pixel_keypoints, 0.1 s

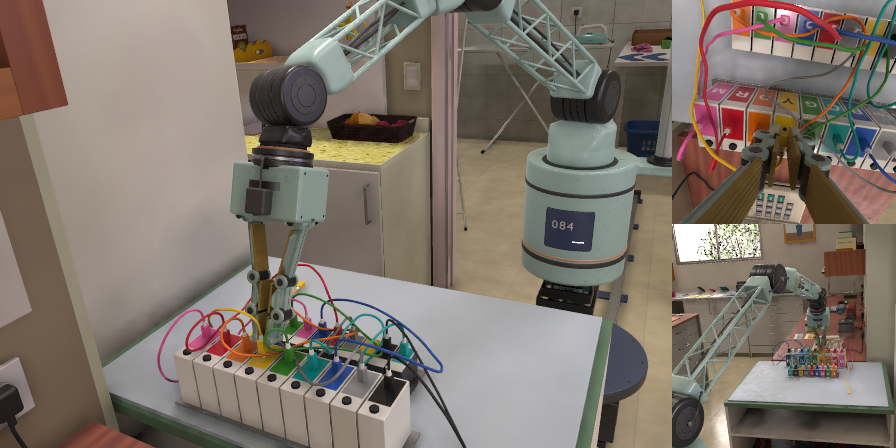R -101 153 841, -9 99 8, 88 12 -46, 10. Base. Camera 597, -7 -92 -38

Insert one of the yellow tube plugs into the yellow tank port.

R439532500427648497437653502 B500500500
